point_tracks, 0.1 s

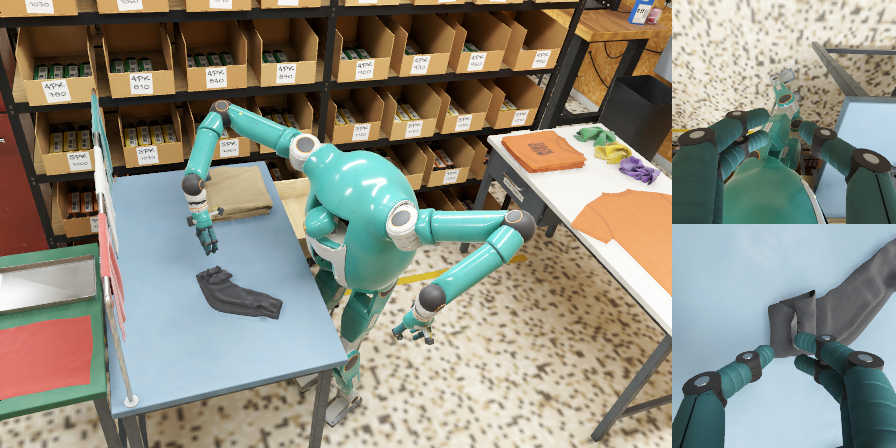R -437 84 1957, 12 90 42, 60 28 -75, 18, tips 0 -18 145, 12 17 147, -12 17 146. L 211 325 1683, -17 56 81, -95 13 -29, 27, tips 0 23 146, 12 -21 147, -12 -21 147. Base. Camera 2279, 10 -75 -65
0: (199.5, 215.8, 1.906)
1: (204.7, 245.9, 1.971)
2: (209.5, 249.3, 1.942)
3: (0.000, -0.018, 0.145)
4: (0.012, 0.017, 0.147)
5: (-0.012, 0.017, 0.146)
10: (418.7, 316.1, 1.586)
11: (399.5, 335.2, 1.676)
12: (414.1, 332.2, 1.690)
13: (0.000, 0.023, 0.146)
14: (0.012, -0.021, 0.147)
15: (-0.012, -0.021, 0.147)
base: (0.000, 0.000, 0.000)

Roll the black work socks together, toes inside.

0: (200.5, 218.9, 1.908)
1: (204.4, 247.8, 1.980)
2: (210.8, 252.9, 1.942)
3: (0.000, -0.025, 0.145)
4: (0.012, 0.024, 0.147)
5: (-0.012, 0.024, 0.146)
10: (418.7, 316.1, 1.586)
11: (399.5, 335.3, 1.676)
12: (414.1, 332.3, 1.690)
14: (0.012, -0.021, 0.146)
